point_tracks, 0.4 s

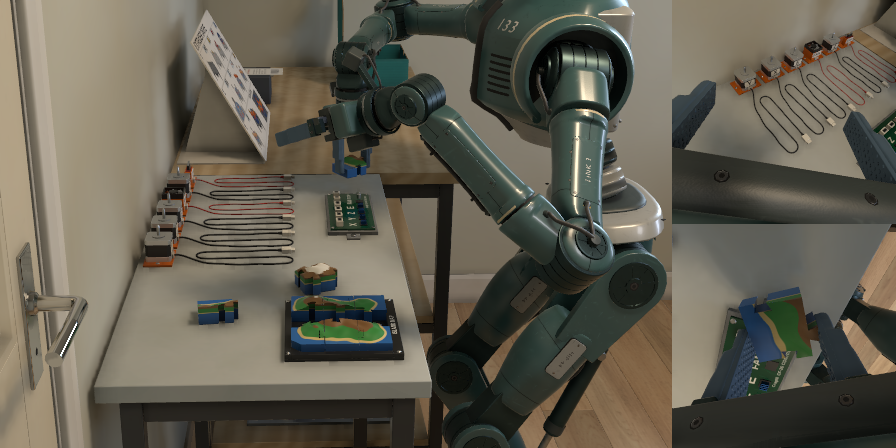R 32 -117 2027, 1 93 36, 82 -21 53, 51. L -37 -136 1567, -72 17 67, 65 -17 74, 110. Base. Camera 673, 0 -94 -35
0: (351.4, 103.1, 1.984)
1: (336.6, 166.3, 2.008)
2: (366.3, 159.7, 2.046)
10: (369.3, 114.0, 1.486)
11: (338.0, 128.1, 1.615)
12: (280.6, 137.6, 1.519)
base: (0.000, 0.000, 0.000)

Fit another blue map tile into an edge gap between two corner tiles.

0: (351.9, 103.8, 1.934)
1: (346.6, 170.0, 1.950)
2: (356.6, 160.4, 2.005)
10: (369.4, 113.8, 1.486)
11: (338.1, 128.0, 1.615)
12: (280.7, 137.4, 1.519)
